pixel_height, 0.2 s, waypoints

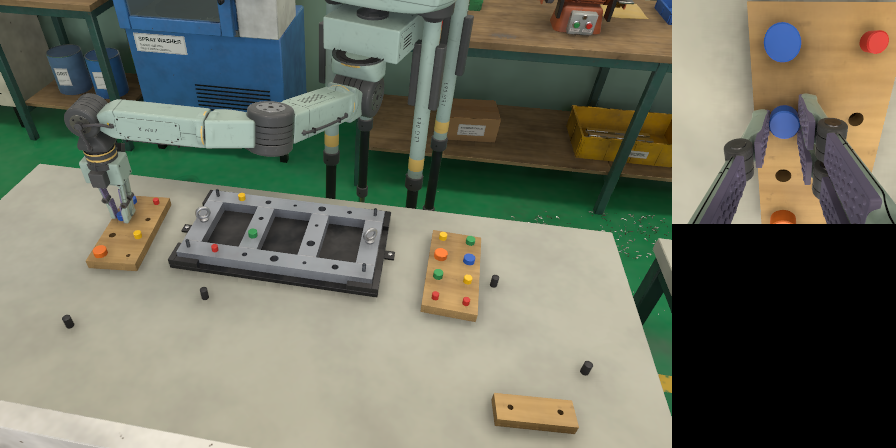R -491 763 923, 0 100 0, 100 0 -8, 22. Base. Camera 806, 0 66 76, 100 -1 0

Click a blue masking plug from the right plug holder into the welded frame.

R119205057500500500478 B500500500
